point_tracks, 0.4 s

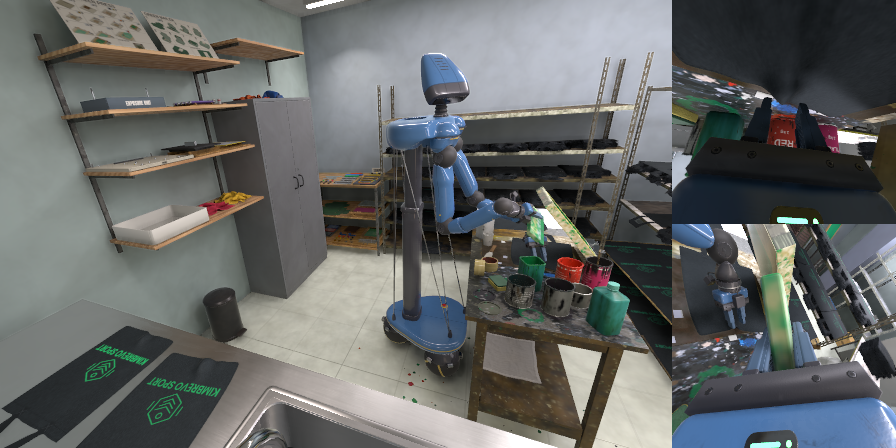R 942 -28 1428, 90 23 38, 44 -52 -73, 26. L 1101 192 1636, 3 96 -28, 98 -7 -16, 35. Base. Camera 909, -9 -93 -36
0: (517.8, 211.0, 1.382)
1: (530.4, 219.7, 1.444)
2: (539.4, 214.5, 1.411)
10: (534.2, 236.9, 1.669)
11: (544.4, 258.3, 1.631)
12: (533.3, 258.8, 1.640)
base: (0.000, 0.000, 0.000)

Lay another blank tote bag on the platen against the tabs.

0: (517.7, 210.8, 1.382)
1: (532.8, 218.2, 1.435)
2: (536.7, 215.9, 1.420)
10: (534.0, 236.9, 1.670)
11: (547.1, 258.1, 1.630)
12: (530.3, 258.9, 1.643)
